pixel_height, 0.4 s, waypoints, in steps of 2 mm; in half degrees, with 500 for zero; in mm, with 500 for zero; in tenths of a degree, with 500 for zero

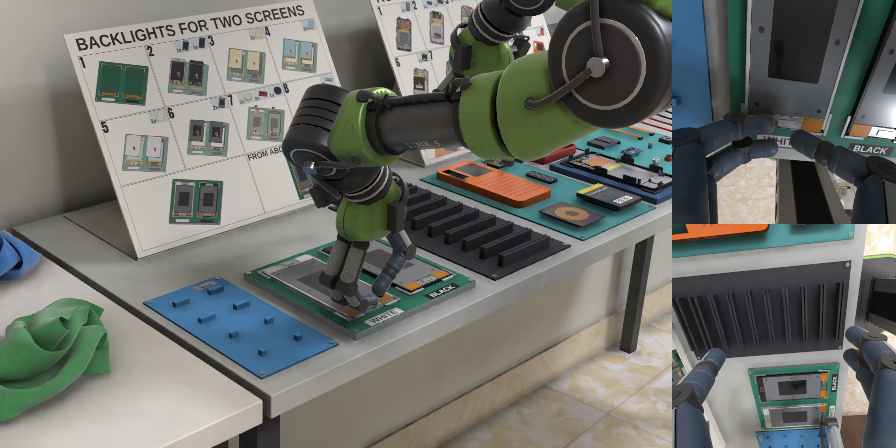R 194 427 1293, 0 100 0, 68 0 -73, 115, tips 0 -66 146, 12 65 147, -12 65 147. L 54 544 1051, 3 100 2, 70 -4 71, 11, tips 0 14 128, 12 -16 130, -12 -12 130. Base. Camera 1366, 1 39 92, 100 -3 0

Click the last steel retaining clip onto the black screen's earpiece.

R473139469500500500501t500500500i500500500m500501501 L251266419503499497502t500501501i500502500m500498500 B500500500
